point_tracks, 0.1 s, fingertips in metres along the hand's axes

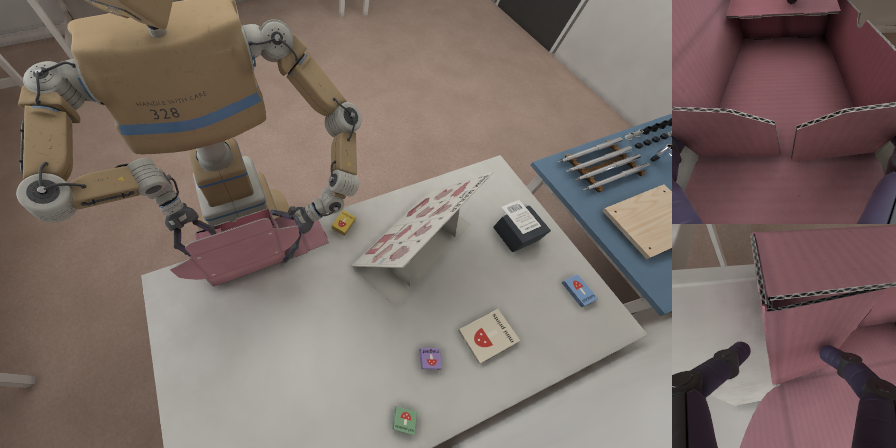R -414 77 1028, 37 80 47, 91 -42 1, 63, tips 0 -39 146, 0 41 147. L -205 46 1111, -82 53 23, -40 -81 44, 126, tips 0 94 133, 0 -91 135. Base. Camera 1023, 2 -48 -88
0: (179.3, 216.6, 0.972)
1: (189.9, 253.4, 1.028)
2: (214.2, 242.2, 1.029)
3 thumb: (0.000, -0.039, 0.146)
4 index: (0.000, 0.041, 0.147)
10: (302.6, 217.9, 1.083)
11: (267.5, 219.3, 1.142)
12: (281.2, 255.2, 1.079)
13 thumb: (0.000, 0.094, 0.133)
14 index: (0.000, -0.091, 0.135)
base: (0.000, 0.000, 0.000)

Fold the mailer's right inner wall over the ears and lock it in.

0: (179.3, 216.8, 0.972)
1: (190.2, 253.5, 1.028)
2: (213.6, 242.7, 1.029)
3 thumb: (0.000, -0.038, 0.146)
4 index: (0.000, 0.037, 0.147)
10: (302.5, 217.9, 1.084)
11: (267.4, 219.4, 1.143)
12: (281.1, 255.2, 1.079)
13 thumb: (0.000, 0.091, 0.135)
14 index: (0.000, -0.086, 0.138)
